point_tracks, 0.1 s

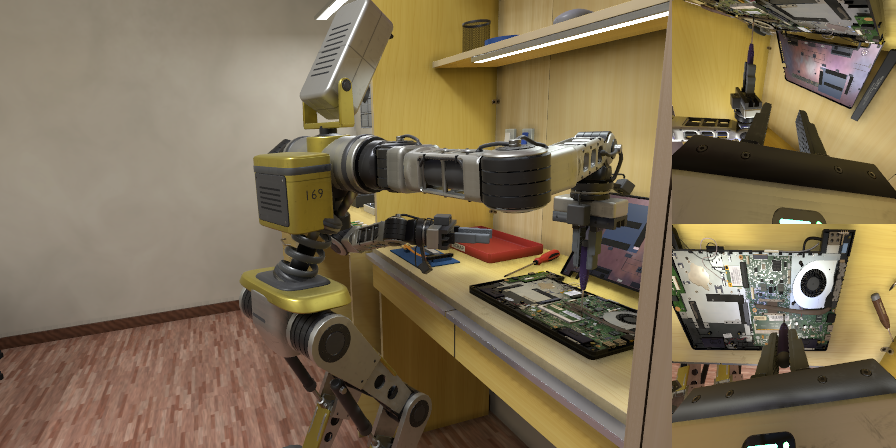R 469 70 820, 6 97 22, 54 15 -83, 13. L 336 27 982, 90 4 -43, 43 -22 88, 36. Base. Camera 399, -5 -97 -22
0: (588.6, 197.1, 0.794)
1: (575.4, 258.2, 0.834)
2: (593.4, 262.2, 0.806)
10: (431.2, 232.3, 1.034)
11: (485.8, 232.1, 1.006)
12: (482.6, 238.2, 0.957)
base: (0.000, 0.000, 0.000)

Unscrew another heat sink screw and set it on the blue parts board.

0: (588.7, 196.1, 0.794)
1: (579.0, 257.9, 0.828)
2: (589.8, 260.4, 0.811)
10: (431.4, 232.3, 1.033)
11: (486.1, 232.1, 1.006)
12: (482.9, 238.2, 0.957)
